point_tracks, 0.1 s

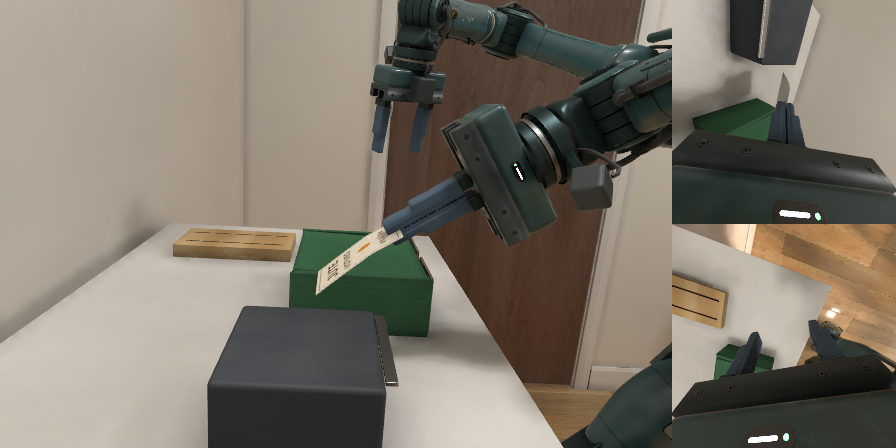R 101 -131 813, -14 91 38, 86 -8 51, 66. L 56 3 438, -87 48 12, -50 -84 -21, 0. Base. Camera 243, 5 -97 -24
0: (410.8, 68.3, 0.767)
1: (374.8, 143.5, 0.791)
2: (416.4, 143.5, 0.835)
10: (521.7, 159.0, 0.424)
11: (392.9, 216.8, 0.436)
12: (403.6, 235.9, 0.440)
base: (0.000, 0.000, 0.000)

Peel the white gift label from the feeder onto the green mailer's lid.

0: (410.7, 68.2, 0.767)
1: (374.8, 143.4, 0.791)
2: (416.4, 143.5, 0.835)
10: (507.2, 160.3, 0.471)
11: (390.6, 210.8, 0.484)
12: (400.1, 228.3, 0.488)
